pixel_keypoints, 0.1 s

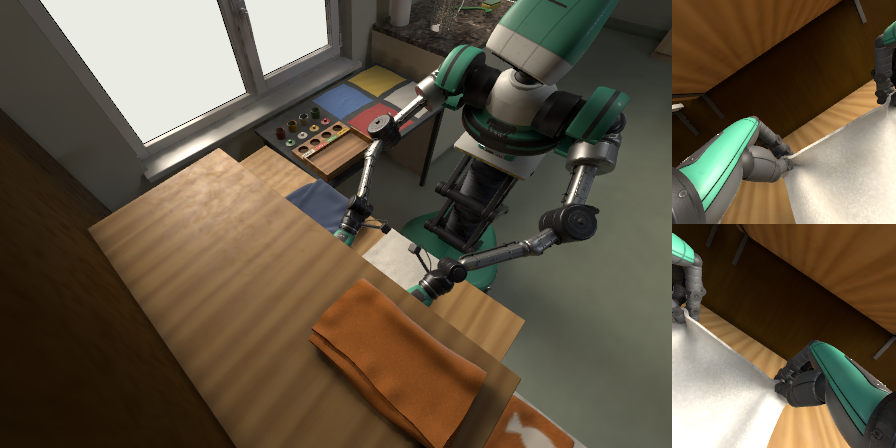R -3 157 900, -15 89 43, -55 28 -79, 0, tips 15 42 124, 22 52 126, 5 49 125, -12 47 122, -28 49 109. L 131 259 811, -42 70 57, 68 -17 71, 0, tips 14 -41 125, 22 -53 126, 6 -51 125, -13 -47 122, -28 -49 109. Base. Camera 949, -6 -58 -81

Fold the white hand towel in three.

R504527496499577496495581496t507543472i496473486m500488493r500500500l500500500 L573609494548643495544648495t507455471i496528486m499513493r500500500l500500500 B500500500
